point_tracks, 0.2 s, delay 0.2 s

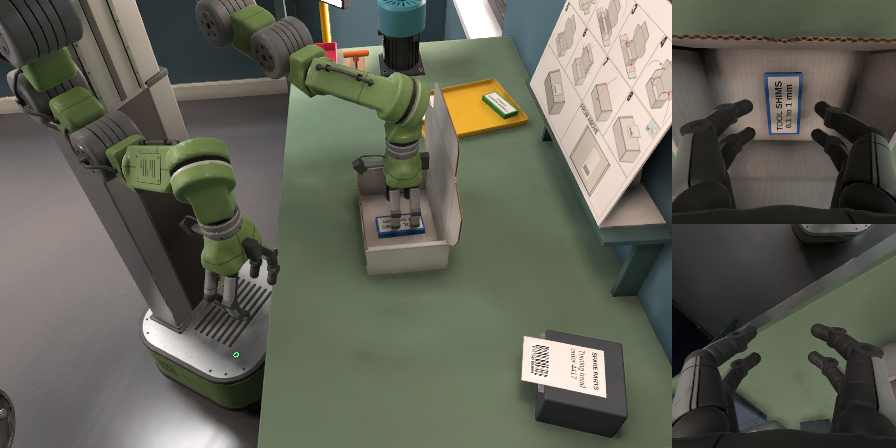R -141 110 872, 14 71 69, 48 -66 58, 60, tips 18 -38 147, 18 38 146, -18 38 147, -18 -38 147. L 131 -30 1068, 8 69 72, -4 -72 70, 68, tips 19 41 146, 18 -43 146, -18 -43 146, -18 43 146. Base. Camera 1633, -8 -69 -72
0: (227.8, 239.8, 0.790)
1: (233.6, 309.0, 0.849)
2: (261.8, 273.3, 0.895)
3: (0.018, -0.038, 0.147)
4: (0.018, 0.038, 0.146)
5: (-0.018, 0.038, 0.147)
6: (-0.018, -0.038, 0.147)
10: (401.1, 161.5, 0.982)
11: (397.8, 193.2, 1.099)
12: (403.4, 224.0, 1.038)
13: (0.019, 0.041, 0.146)
14: (0.018, -0.043, 0.146)
15: (-0.018, -0.043, 0.146)
16: (-0.018, 0.043, 0.146)
base: (0.000, 0.000, 0.000)

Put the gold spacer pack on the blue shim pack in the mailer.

0: (227.8, 239.7, 0.790)
1: (233.5, 309.0, 0.849)
2: (261.8, 273.3, 0.895)
3: (0.018, -0.037, 0.146)
6: (-0.018, -0.037, 0.147)
10: (393.4, 118.1, 0.982)
11: (393.3, 153.8, 1.099)
12: (394.8, 182.9, 1.039)
13: (0.019, 0.042, 0.146)
15: (-0.018, -0.042, 0.146)
